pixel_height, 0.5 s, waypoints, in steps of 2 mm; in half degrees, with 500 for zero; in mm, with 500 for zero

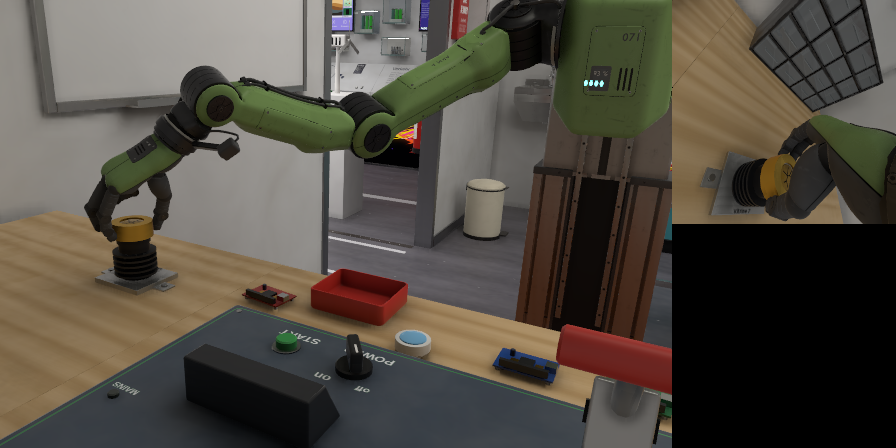R -291 248 771, -21 93 31, -82 0 -57, 50, tips 14 14 124, 24 78 125, 7 80 125, -10 43 56. Camera 1185, 1 30 96, 100 -2 0

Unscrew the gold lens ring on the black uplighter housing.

R132225468500500500513t500493500i500508500m500507500r500500502
